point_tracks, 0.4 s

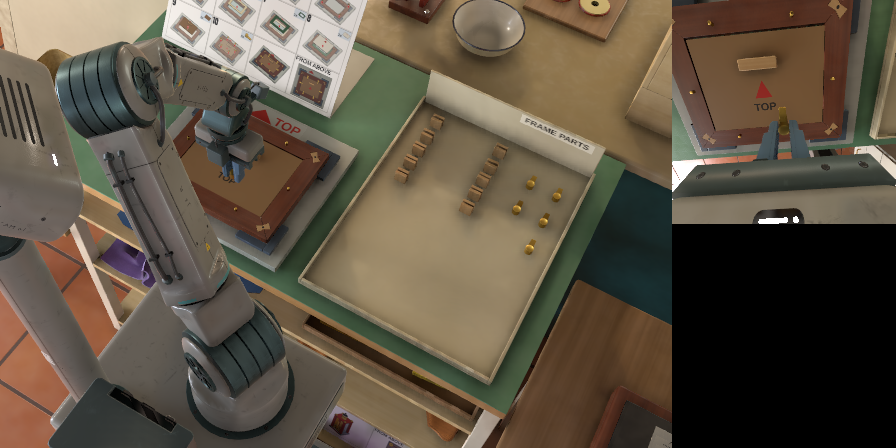R -184 -94 1479, -3 52 85, 86 44 -24, 14. Base. Camera 1319, 4 -52 -85
0: (227.3, 129.8, 1.376)
1: (224.8, 166.9, 1.483)
2: (240.5, 175.0, 1.474)
base: (0.000, 0.000, 0.000)

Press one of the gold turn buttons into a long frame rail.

0: (177.0, 126.9, 1.387)
1: (181.0, 165.4, 1.492)
2: (190.0, 170.2, 1.488)
